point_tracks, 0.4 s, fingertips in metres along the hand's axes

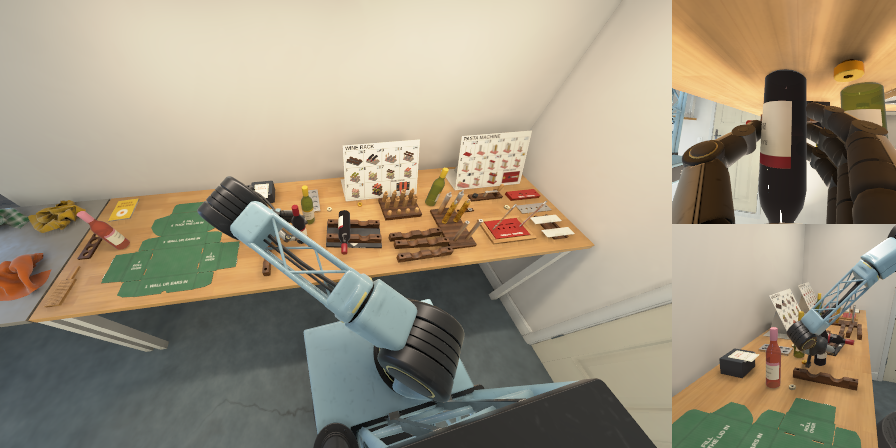R -171 29 1057, 87 33 38, 3 -78 62, 50, tips 0 -38 175, 30 36 178, 0 36 178, -30 29 178. Base. Camera 921, 0 -62 -78
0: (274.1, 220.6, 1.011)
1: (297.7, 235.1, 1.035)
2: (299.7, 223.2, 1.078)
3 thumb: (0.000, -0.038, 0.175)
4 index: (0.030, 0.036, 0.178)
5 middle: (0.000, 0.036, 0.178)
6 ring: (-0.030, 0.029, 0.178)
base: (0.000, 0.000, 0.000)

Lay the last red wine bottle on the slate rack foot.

0: (278.5, 213.7, 0.963)
1: (302.7, 228.2, 1.002)
2: (304.3, 217.7, 1.030)
3 thumb: (0.000, -0.008, 0.165)
4 index: (0.030, 0.017, 0.174)
5 middle: (0.000, 0.018, 0.174)
6 ring: (-0.030, 0.016, 0.174)
